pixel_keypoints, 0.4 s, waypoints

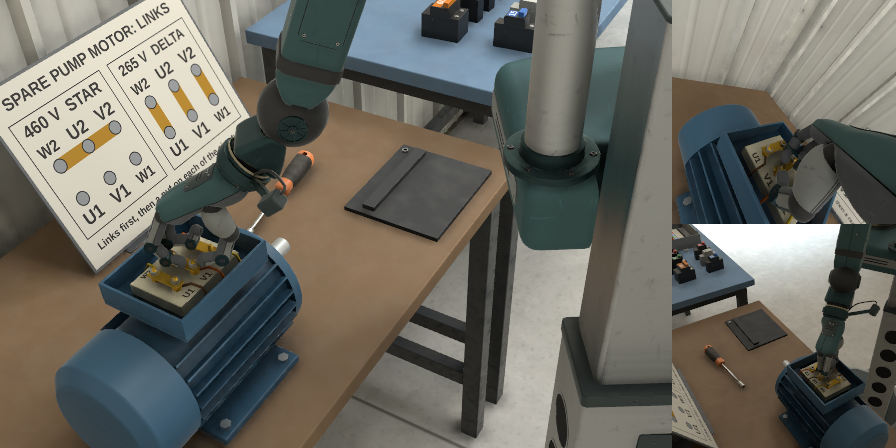R -168 51 999, -4 83 56, -99 -9 5, 4, tips 16 33 105, 21 60 108, 6 43 72. Base. Camera 868, -6 -77 -64

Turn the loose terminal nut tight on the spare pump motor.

R352433499365563499349562499t495506500i504492500m500500499 B500500500
